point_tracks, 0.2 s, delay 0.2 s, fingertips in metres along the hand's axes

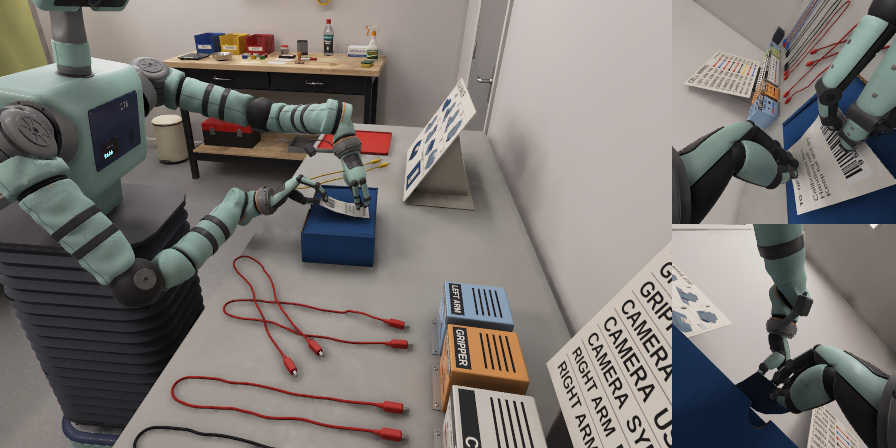R -29 -58 943, 93 37 7, 35 -79 -51, 0, tips 14 33 104, 22 40 104, 4 43 105. L 54 -44 939, 20 85 49, -31 -42 85, 0, tips 11 -34 104, 19 -40 105, 4 -42 105. Base. Camera 532, 1 -86 -50
0: (272.7, 177.8, 0.935)
1: (320.8, 201.2, 0.948)
2: (323.8, 194.0, 0.938)
3 thumb: (0.014, 0.033, 0.104)
4 index: (0.022, 0.040, 0.104)
5 middle: (0.004, 0.043, 0.105)
10: (349.1, 154.1, 0.880)
11: (357.5, 201.7, 0.948)
12: (360.7, 205.0, 0.931)
13 thumb: (0.011, -0.034, 0.104)
14 index: (0.019, -0.040, 0.105)
15 middle: (0.004, -0.042, 0.105)
base: (0.000, 0.000, 0.000)

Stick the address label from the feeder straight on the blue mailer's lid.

0: (272.6, 177.8, 0.936)
1: (320.6, 201.2, 0.949)
2: (323.6, 194.0, 0.939)
3 thumb: (0.017, 0.047, 0.098)
4 index: (0.017, 0.031, 0.099)
5 middle: (0.004, 0.037, 0.101)
10: (348.7, 160.9, 0.889)
11: (357.2, 207.6, 0.956)
12: (360.3, 211.0, 0.939)
13 thumb: (0.012, -0.038, 0.103)
14 index: (0.018, -0.041, 0.105)
